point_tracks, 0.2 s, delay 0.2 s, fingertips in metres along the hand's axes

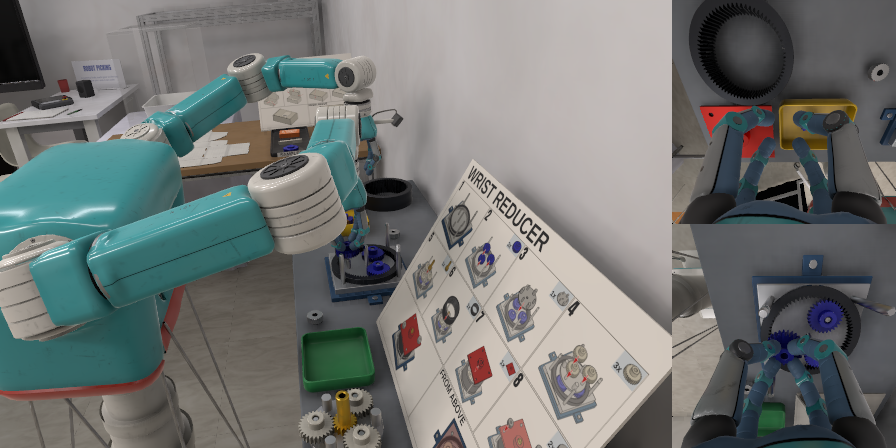R 19 32 930, 7 90 44, 77 23 -59, 15, tips 0 -14 123, 15 0 122, 0 15 123, -14 0 122. L 58 -127 1178, 7 90 43, 77 22 -60, 31, tips 0 22 123, 22 0 123, 0 -22 123, -22 0 123. Base. Camera 510, -8 -90 -43
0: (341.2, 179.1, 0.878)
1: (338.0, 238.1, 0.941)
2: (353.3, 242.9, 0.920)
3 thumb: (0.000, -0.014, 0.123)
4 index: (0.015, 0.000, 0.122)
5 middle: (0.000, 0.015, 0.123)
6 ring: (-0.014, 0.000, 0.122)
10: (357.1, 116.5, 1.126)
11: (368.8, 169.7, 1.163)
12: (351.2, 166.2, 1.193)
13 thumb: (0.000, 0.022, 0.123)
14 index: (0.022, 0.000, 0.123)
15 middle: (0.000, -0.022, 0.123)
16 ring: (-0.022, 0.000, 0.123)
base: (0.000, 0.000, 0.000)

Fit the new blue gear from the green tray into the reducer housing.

0: (341.7, 182.9, 0.879)
1: (341.6, 242.5, 0.938)
2: (350.5, 245.4, 0.926)
3 thumb: (0.000, -0.007, 0.119)
4 index: (0.005, 0.000, 0.118)
5 middle: (0.000, 0.004, 0.117)
6 ring: (-0.005, 0.000, 0.118)
10: (357.0, 116.5, 1.127)
11: (368.8, 169.7, 1.163)
12: (351.2, 166.2, 1.194)
